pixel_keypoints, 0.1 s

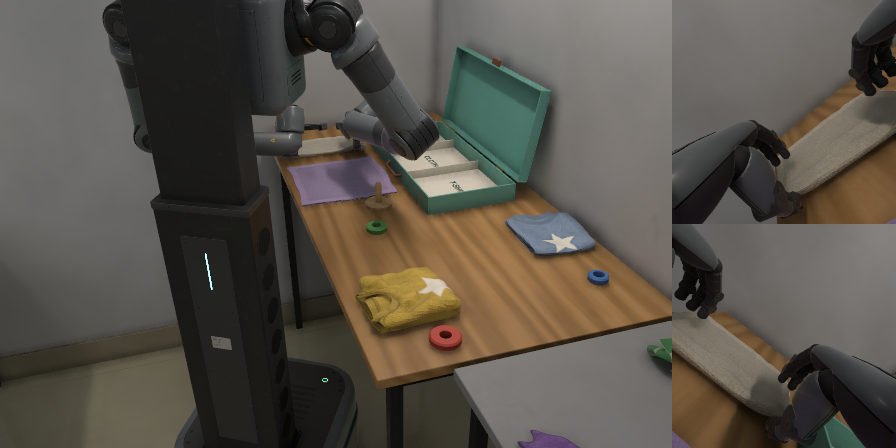R 52 -253 1874, -3 64 77, -22 -76 62, 47, tips 17 15 123, 26 79 125, 6 79 124, -15 79 121. L -129 -229 1848, -2 64 77, 21 75 -62, 47, tips 17 -15 123, 26 -79 125, 6 -79 125, -15 -78 121. Base. Camera 725, -5 -87 -48

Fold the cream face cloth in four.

R518325499519381500514361498t500500500i500500500m500501500r500500499 L454334499458392500454372497t500500500i500500500m500499500r500500500 B500500500
